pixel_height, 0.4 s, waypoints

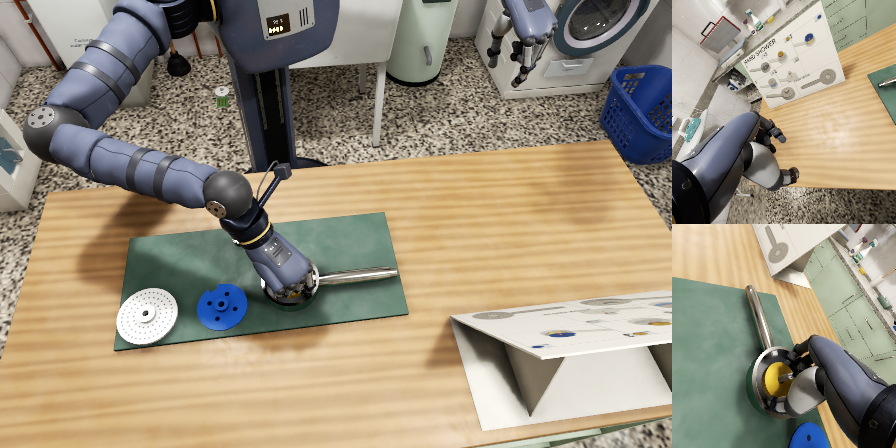R -68 711 339, -5 100 4, 79 6 -60, 34, tips 15 11 124, 15 76 126, 6 45 63, -10 43 56, -22 42 51. L 307 479 640, 0 100 0, -50 0 87, 28, tips 15 -17 125, 15 -76 125, 6 -43 75, -10 -40 66, -21 -39 59. Camera 747, 2 84 55, 100 -2 0

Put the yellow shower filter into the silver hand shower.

R288270081500501500505t500497500i500504500m500500500r500500500l500500500 L504070268500500500499t500500500i501500500m500500500r500500501l500500500
